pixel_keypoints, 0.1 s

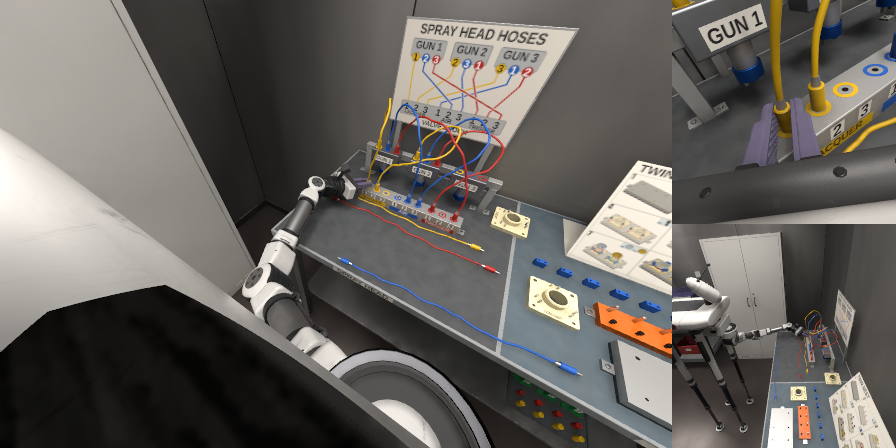R 120 -158 855, 86 -18 48, 47 66 -59, 13. Base. Camera 596, 0 -67 -74

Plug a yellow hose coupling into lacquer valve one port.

R504443507529438504532443513 B500500500
